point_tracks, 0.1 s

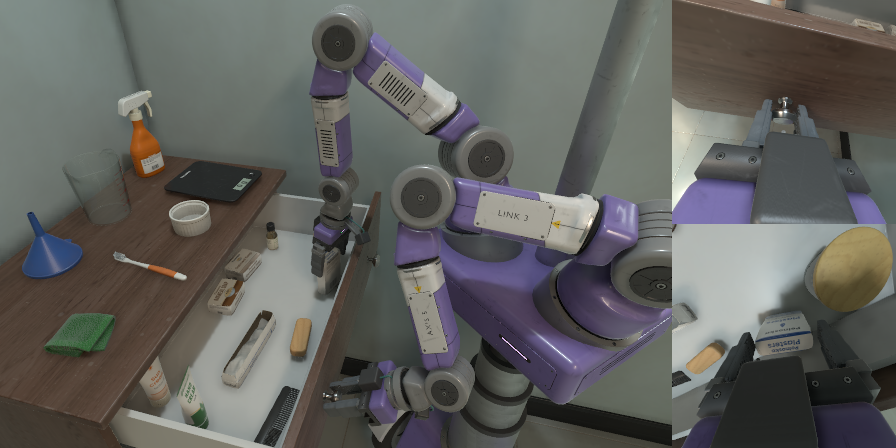R -17 88 1086, -11 76 64, 55 -49 67, 90. L -1 322 809, -82 31 48, 25 -56 79, 34. Camera 792, -1 -81 -58
0: (333.1, 221.3, 1.009)
1: (315.1, 271.1, 1.048)
2: (340.3, 246.7, 1.123)
10: (392.0, 389.4, 0.751)
11: (338.3, 385.4, 0.831)
12: (330.8, 411.1, 0.788)

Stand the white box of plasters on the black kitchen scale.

0: (332.8, 223.9, 1.015)
1: (316.8, 271.3, 1.059)
2: (338.1, 250.7, 1.123)
10: (391.8, 389.3, 0.752)
11: (336.0, 393.0, 0.818)
12: (333.2, 402.5, 0.803)
